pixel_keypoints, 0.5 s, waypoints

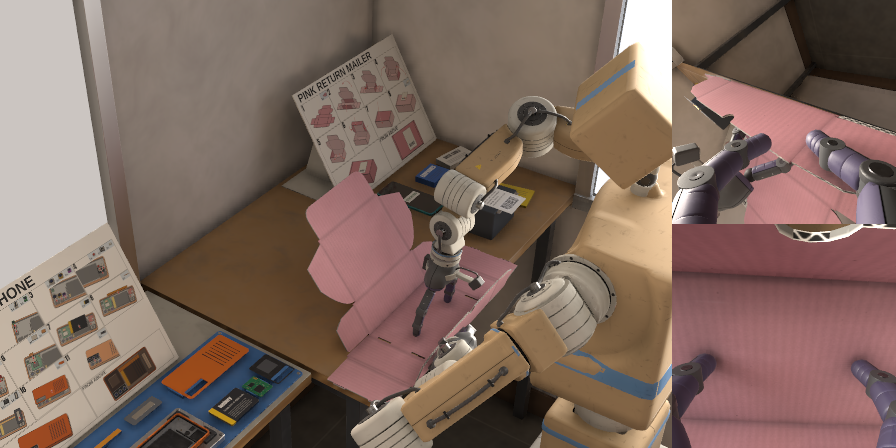R 198 182 2052, -10 78 61, -56 47 -68, 110, tips 0 -63 146, 0 63 147. L 219 229 1899, 5 -3 100, -68 74 5, 28, tips 0 26 148, 0 -18 147. Base. Camera 2135, 0 -82 -57

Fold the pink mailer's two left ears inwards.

R606572502610615500582660505t500507501i500487503 L595718483593719483595687485t500492498i500500500 B500500501
